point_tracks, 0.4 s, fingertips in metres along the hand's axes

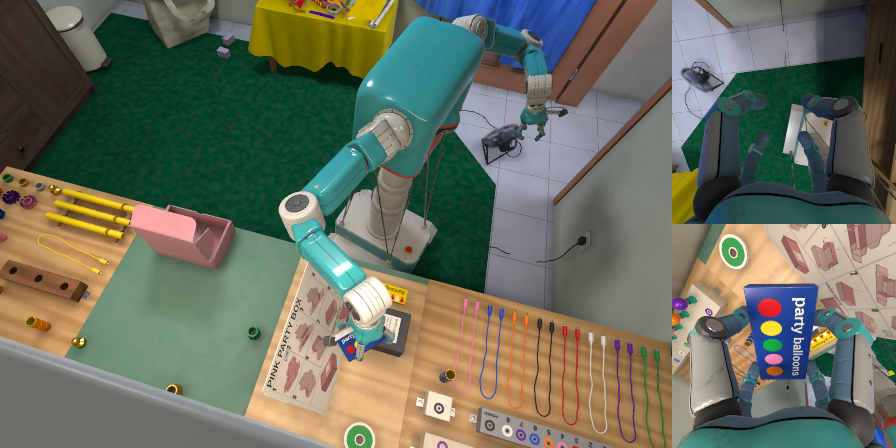R 67 257 900, 4 54 84, 26 -82 52, 81, tips 0 -50 124, 44 0 124, 0 45 123, -48 0 123. L 713 -334 1428, 29 51 81, 35 73 -58, 54, tips 0 34 123, 33 0 123, 0 -33 123, -34 0 124. Base. Camera 1253, 1 -47 -88
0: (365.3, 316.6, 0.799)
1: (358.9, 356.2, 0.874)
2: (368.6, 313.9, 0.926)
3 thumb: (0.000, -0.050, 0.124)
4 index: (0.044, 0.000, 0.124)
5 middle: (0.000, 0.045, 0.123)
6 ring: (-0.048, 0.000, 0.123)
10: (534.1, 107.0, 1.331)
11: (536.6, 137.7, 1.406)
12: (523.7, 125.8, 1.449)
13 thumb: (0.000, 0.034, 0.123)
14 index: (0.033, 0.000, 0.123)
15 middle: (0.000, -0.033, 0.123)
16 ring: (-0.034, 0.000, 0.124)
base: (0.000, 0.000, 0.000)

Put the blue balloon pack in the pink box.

0: (365.3, 316.6, 0.799)
1: (359.4, 353.0, 0.878)
2: (368.1, 316.9, 0.922)
3 thumb: (-0.001, -0.042, 0.123)
4 index: (0.035, -0.003, 0.123)
5 middle: (-0.004, 0.034, 0.122)
6 ring: (-0.033, -0.003, 0.122)
10: (534.1, 107.3, 1.330)
11: (536.5, 138.0, 1.406)
12: (523.7, 126.0, 1.449)
13 thumb: (0.000, 0.033, 0.123)
14 index: (0.034, 0.000, 0.123)
base: (-0.012, 0.008, -0.212)
